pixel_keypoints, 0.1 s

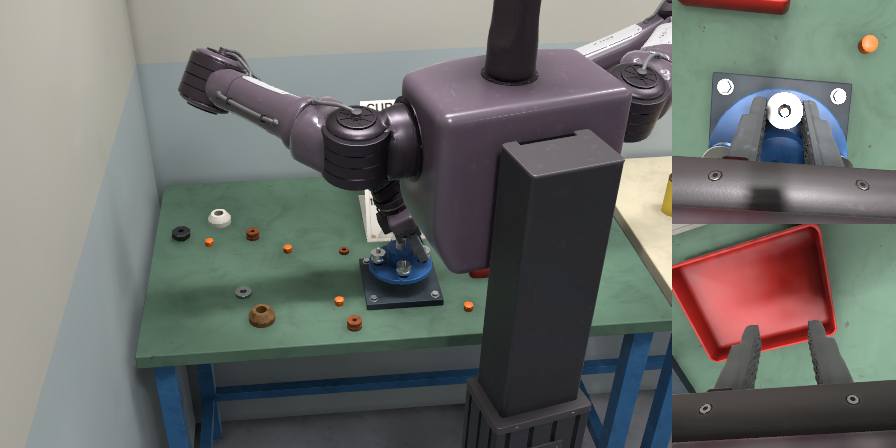R 373 -15 1670, 2 82 57, 100 4 -9, 37. L 166 51 1632, 44 72 53, 8 56 -83, 27. Base. Camera 1047, -2 -83 -56

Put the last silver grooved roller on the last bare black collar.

R690410500669487501698489499 L559469500586550496581523503 B500500500
